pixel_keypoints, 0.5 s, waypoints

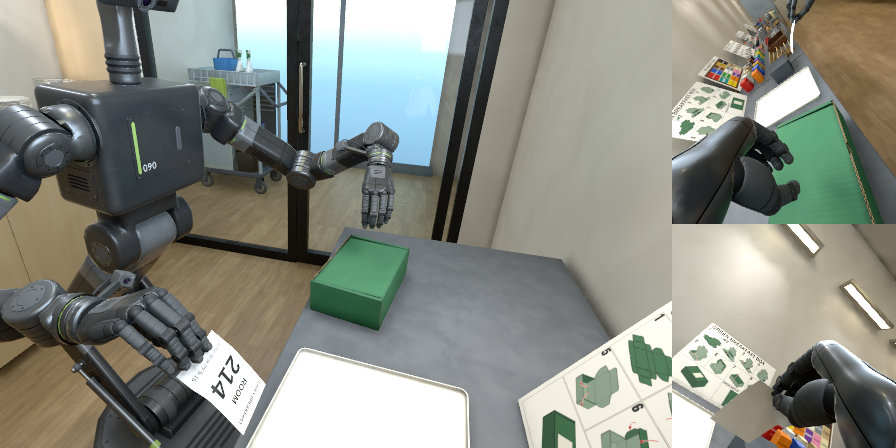R -176 158 474, 80 60 1, 53 -71 -46, 0, tips 15 43 123, 22 52 126, 3 52 126, -11 46 120, -27 49 110. L 79 -7 929, -7 96 28, 10 -27 96, 20, tips 15 -29 124, 21 -64 126, 4 -64 125, -13 -65 122, -27 -67 109. Base. Camera 557, 5 -90 -43

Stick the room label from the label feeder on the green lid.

R365537696423615687429603691t503526487i497480490m502490495r500499500l500500500 L541424504537492508536500500t500500500i500500500m500500500r500500500l500500500 B500500500
